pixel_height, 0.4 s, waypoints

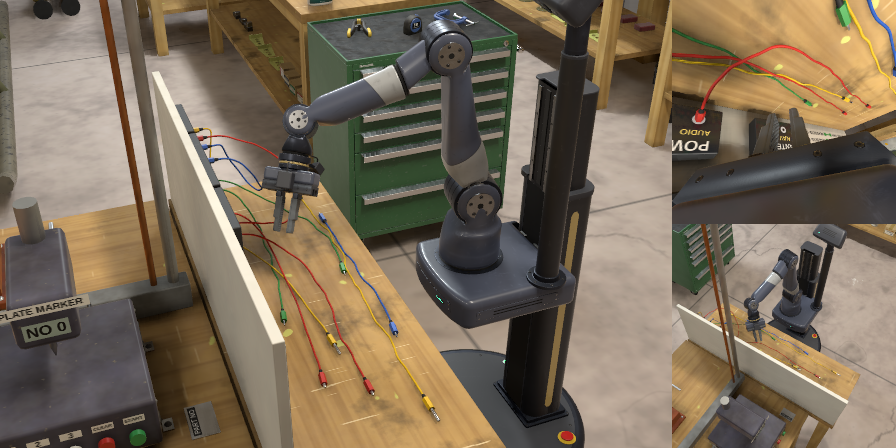R -137 934 1488, -18 82 -54, 95 -1 -33, 18. Base. Camera 1051, -2 53 85, 100 3 0

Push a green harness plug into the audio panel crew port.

R280288065500460500500 B500500500
